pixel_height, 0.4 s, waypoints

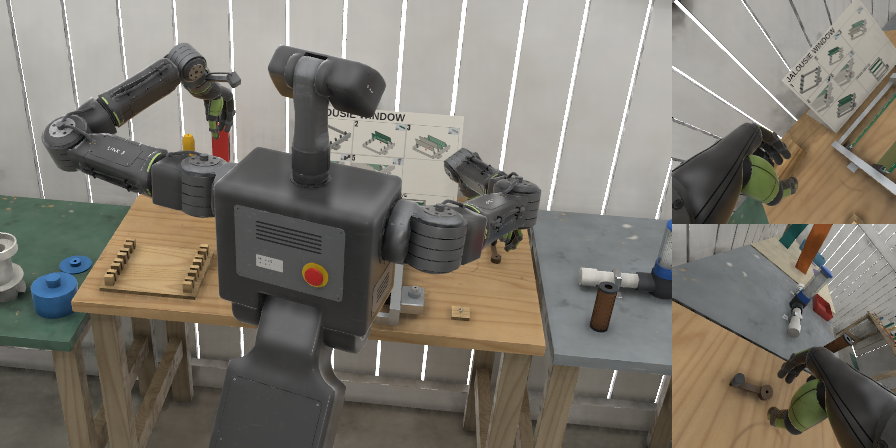R 418 1077 1695, -1 100 0, 96 1 -27, 43, tips 15 18 125, 24 75 125, 6 75 125, -10 40 66, -21 39 60. L -241 833 1763, -1 100 0, -37 0 -93, 26, tips 15 -26 125, 21 -67 125, 4 -67 125, -13 -68 122, -28 -70 109. Base. Camera 1134, 2 52 85, 100 -3 0

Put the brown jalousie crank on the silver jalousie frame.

R496244049500497500499t500500500i500500500m500500500r500500500l501500500 L219129301500500500499t500500500l500500500 B500500500
